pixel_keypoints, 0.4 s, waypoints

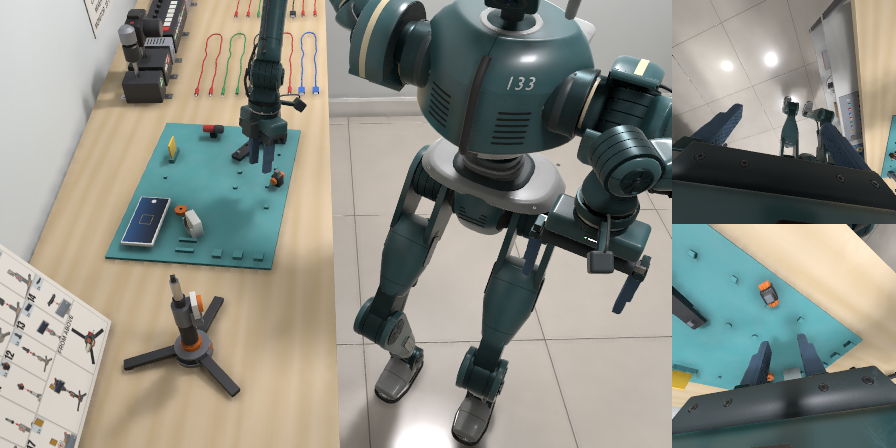R -170 -137 1427, -13 82 56, 67 49 -56, 38. L 313 78 838, 0 70 71, -85 -38 37, 110. Base. Camera 1025, 0 -70 -71

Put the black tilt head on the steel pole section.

R444341537430403532449418538 B500500500
